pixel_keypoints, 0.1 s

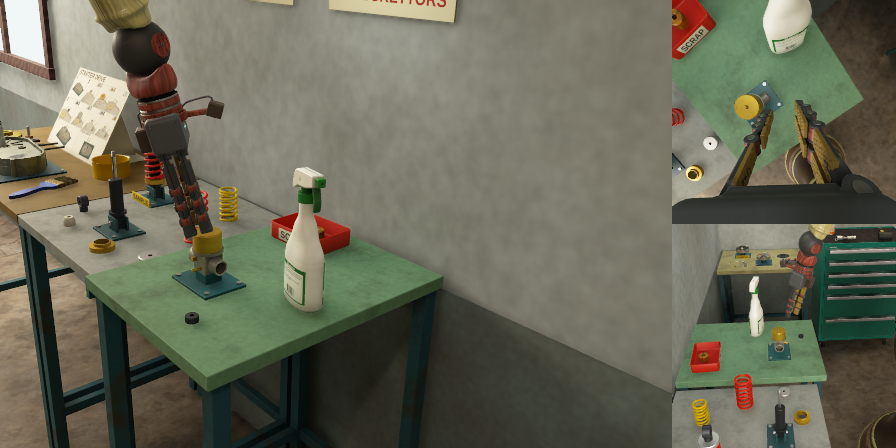R -229 -11 1058, 20 89 40, 17 37 -91, 35. Camera 539, 5 -93 -36

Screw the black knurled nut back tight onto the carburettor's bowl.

R344399475358498473357515475
